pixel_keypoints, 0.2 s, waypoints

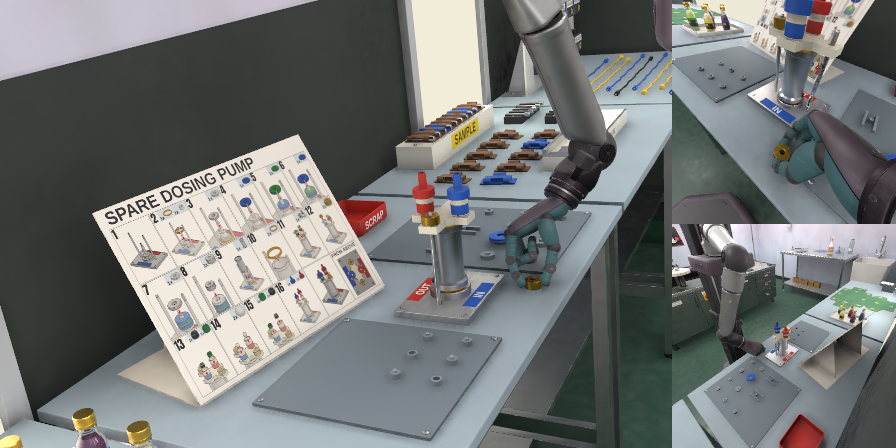R 319 88 1325, 5 99 -15, -98 8 17, 11, tips 15 29 124, 16 66 125, 7 45 63, -10 43 56, -22 42 51. Base. Camera 1369, -13 -94 -32

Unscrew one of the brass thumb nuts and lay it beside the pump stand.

R688471500702580501688581499t499500500i500499500r500500500l501500500
